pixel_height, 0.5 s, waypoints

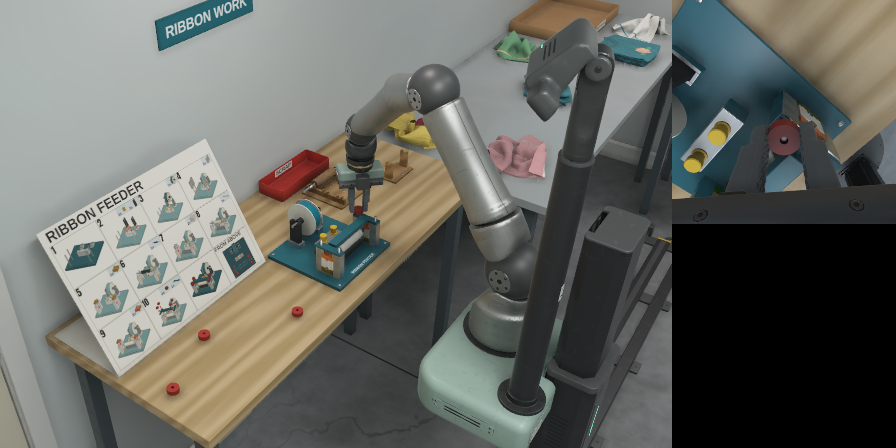R 69 1064 1569, 0 100 0, 98 0 20, 23. Base. Camera 1174, 1 58 81, 100 -1 0

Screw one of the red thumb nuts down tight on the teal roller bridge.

R358206109499635500494 B500500500
